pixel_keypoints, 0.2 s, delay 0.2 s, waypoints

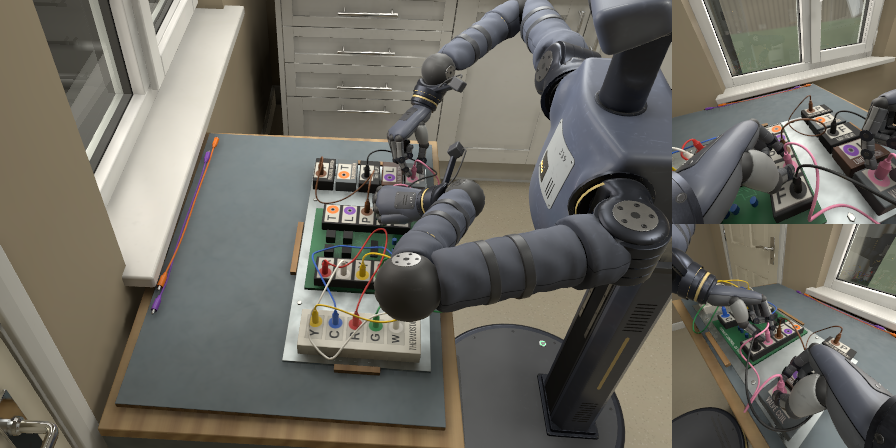R 170 -120 1391, 19 94 29, -91 28 -32, 3, tips 16 34 124, 17 61 125, 6 44 71, -10 41 62, -21 40 56. L 105 -33 1312, -12 22 97, 98 19 8, 2, tips 16 -37 123, 16 -62 127, 7 -45 63, -10 -43 56, -22 -42 51. Base. Camera 977, 1 -70 -71

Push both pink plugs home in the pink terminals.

R565330505578407505567412504t499495501i498503500m500500502r500499504l500500503 L563456490557481491543477491t499506501i499497499m500501506r500502506l500502505 B500500500
